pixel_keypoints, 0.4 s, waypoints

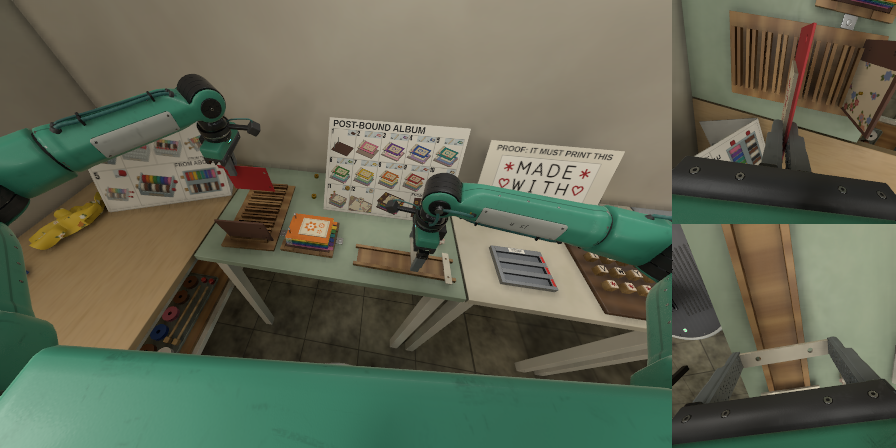R 218 73 622, 0 63 77, 19 -76 62, 100. L -295 -155 643, -8 50 86, -13 85 -50, 5. Camera 1391, 0 -64 -77

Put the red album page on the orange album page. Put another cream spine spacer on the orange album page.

R551480515542547518544500508 L367354465391413476394407468
